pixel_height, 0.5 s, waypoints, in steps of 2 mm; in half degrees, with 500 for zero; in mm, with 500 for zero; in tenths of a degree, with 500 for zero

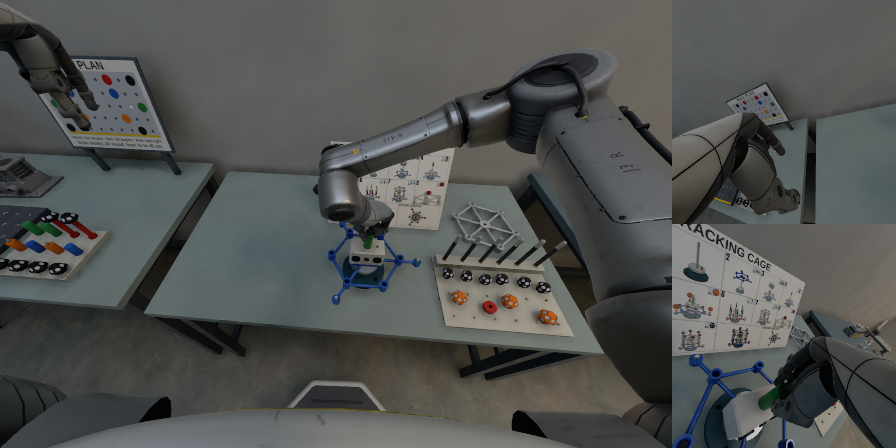R 93 508 389, 3 100 -2, 82 -2 57, 16, tips 16 33 134, 26 65 135, 7 64 135, -11 46 61. L -402 174 383, 0 100 0, 47 0 -89, 35, tips 13 -16 134, 16 -87 136, 7 -47 80, -11 -43 71. Base. Camera 1486, 0 77 64, 100 0 0

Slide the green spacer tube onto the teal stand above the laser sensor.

R369233488500500500507t500496500i500505500m500505500r500499500 L085109656500500500499t500499500i500500500m500500500r500500500 B500500500
